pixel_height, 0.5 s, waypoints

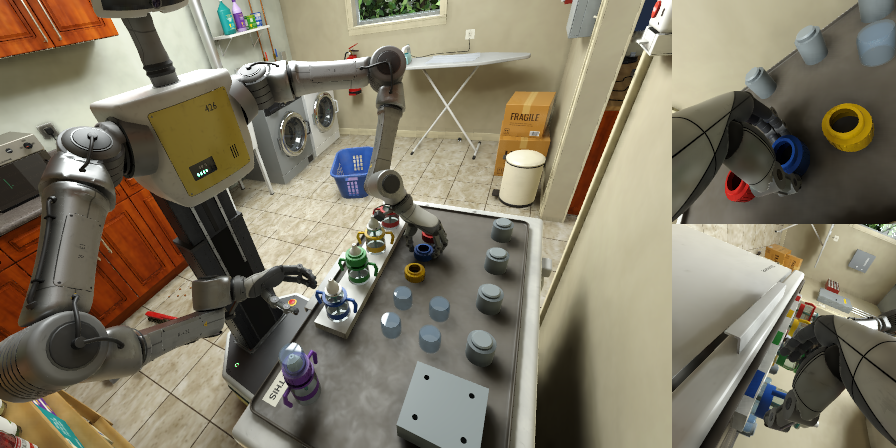R -184 606 515, 87 30 -40, 42 0 91, 78, tips 11 4 134, 25 98 136, 7 97 136, -11 98 131. L 159 631 661, 0 100 0, -92 -1 40, 49, tips 13 -17 135, 25 -82 136, 6 -82 136, -12 -80 132. Base. Camera 658, -10 60 80, 99 16 0

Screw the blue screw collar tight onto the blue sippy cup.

R302296052500500500499t500500500i500500500m500500500r500500500 L423243053500500500483t502476494i499513497m500508497r500504500
